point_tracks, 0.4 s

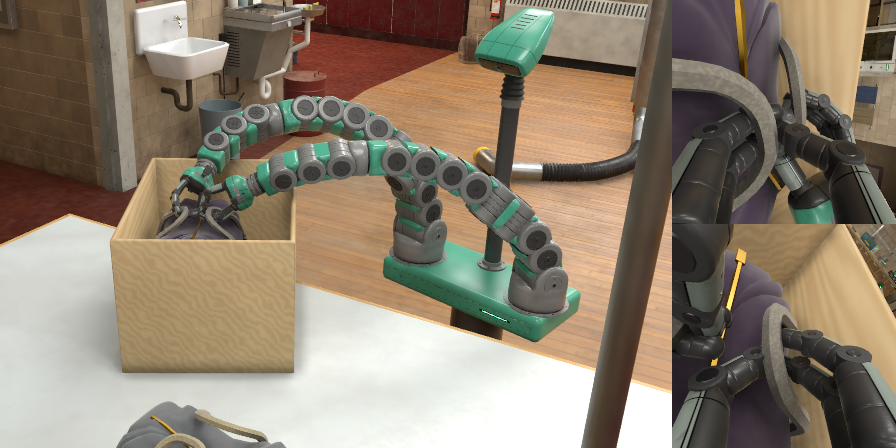R -411 -29 2110, -32 75 -58, -78 -56 -29, 0, tips 0 -9 143, 12 3 143, -12 -7 140. L -354 -37 2108, -90 40 17, -43 -86 -26, 0, tips 0 -5 138, 12 -8 145, -12 -5 145. Camera 1152, 3 -91 -41
0: (198.0, 179.2, 2.179)
1: (182.0, 214.1, 2.113)
2: (175.6, 209.9, 2.107)
3: (0.000, -0.009, 0.143)
4: (0.012, 0.003, 0.143)
5: (-0.012, -0.007, 0.140)
10: (240.6, 190.2, 2.088)
11: (198.6, 205.5, 2.105)
12: (202.2, 212.1, 2.111)
13: (0.000, -0.005, 0.138)
14: (0.012, -0.008, 0.145)
15: (-0.012, -0.005, 0.145)

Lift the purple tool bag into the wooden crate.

0: (197.8, 180.3, 2.190)
1: (182.5, 215.5, 2.124)
2: (176.2, 211.4, 2.118)
3: (0.000, 0.019, 0.126)
4: (0.012, -0.011, 0.135)
5: (-0.012, -0.017, 0.134)
10: (241.5, 190.6, 2.095)
11: (200.1, 206.9, 2.113)
12: (203.8, 213.4, 2.118)
13: (0.000, -0.021, 0.127)
14: (0.012, 0.013, 0.135)
15: (-0.012, 0.014, 0.134)
